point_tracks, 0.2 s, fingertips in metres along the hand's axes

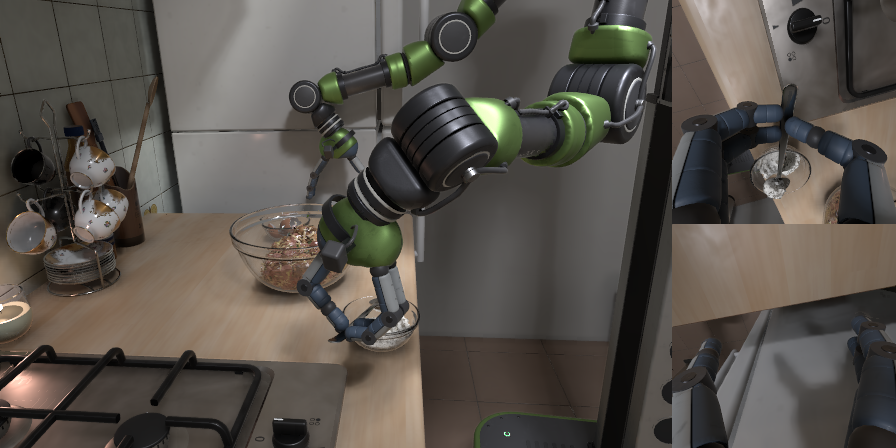R 10 -75 1236, 4 94 33, -98 -3 21, 126, tips 0 -75 146, 12 74 147, -12 74 147. L 13 120 565, -10 95 29, -89 -21 39, 1, tips 0 10 129, 12 -9 131, -12 -9 131. Camera 384, -4 -94 -33
0: (337.3, 141.7, 1.196)
1: (369.5, 192.2, 1.221)
2: (309.8, 191.0, 1.252)
3 thumb: (0.000, -0.075, 0.146)
4 index: (0.012, 0.074, 0.147)
5 middle: (-0.012, 0.074, 0.147)
10: (359.0, 228.4, 0.530)
11: (338.3, 329.6, 0.569)
12: (356.0, 335.4, 0.561)
13 thumb: (0.000, 0.010, 0.129)
14 index: (0.012, -0.009, 0.131)
15 middle: (-0.012, -0.009, 0.131)

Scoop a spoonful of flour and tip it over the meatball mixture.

0: (337.4, 141.6, 1.196)
1: (369.6, 192.1, 1.221)
2: (309.9, 190.9, 1.252)
10: (366.7, 226.0, 0.531)
11: (330.5, 323.8, 0.569)
12: (346.1, 331.6, 0.561)
13 thumb: (0.000, 0.006, 0.127)
14 index: (0.012, -0.006, 0.129)
15 middle: (-0.012, -0.006, 0.130)
